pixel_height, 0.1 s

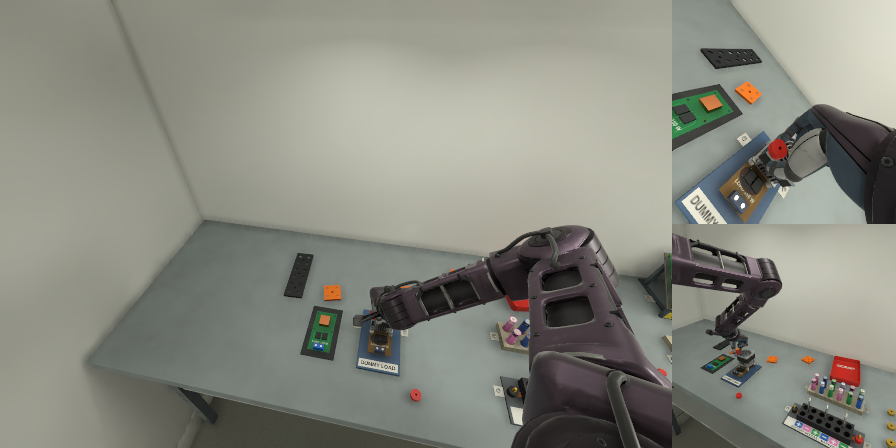R 99 649 393, -1 100 0, -8 0 100, 19, tips 13 17 104, 12 61 105, 5 36 62, -8 35 54, -18 32 49. Base. Camera 758, 0 66 75, 100 0 0

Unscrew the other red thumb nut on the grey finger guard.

R374313109500556500501t500500500i500500500m500501500r500499501l500501501 B500500500
